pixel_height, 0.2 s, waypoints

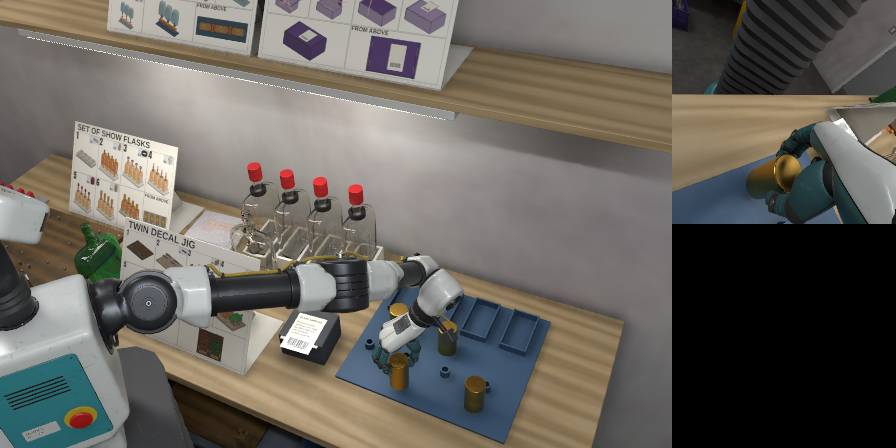R 46 1237 945, 0 100 0, -98 0 -21, 38, tips 15 20 124, 24 73 125, 6 74 125, -10 40 64, -21 39 58. Base. Camera 1328, -5 65 76, 100 8 0

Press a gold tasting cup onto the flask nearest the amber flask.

R391346121500505500484t503537487i498480495m499480493r500500497l501500498 B500500500
